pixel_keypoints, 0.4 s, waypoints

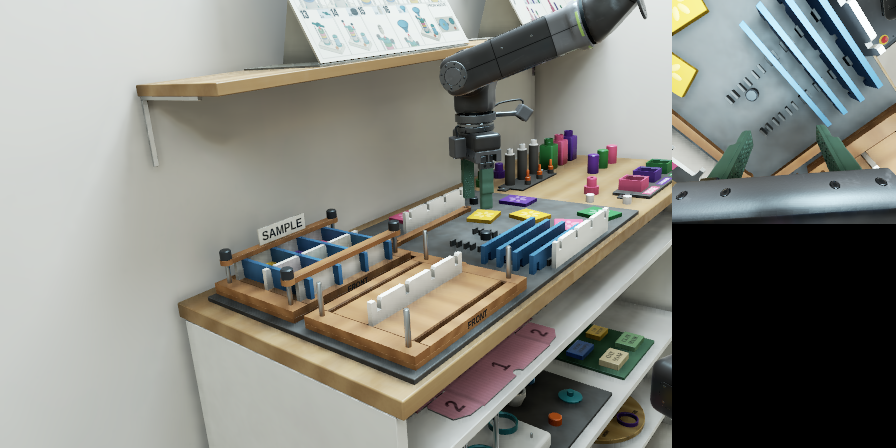R 257 -50 1084, 9 95 29, 16 28 -95, 72. Base. Camera 414, -9 -95 -30

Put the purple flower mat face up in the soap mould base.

R659358615661437607659455619 B500500500
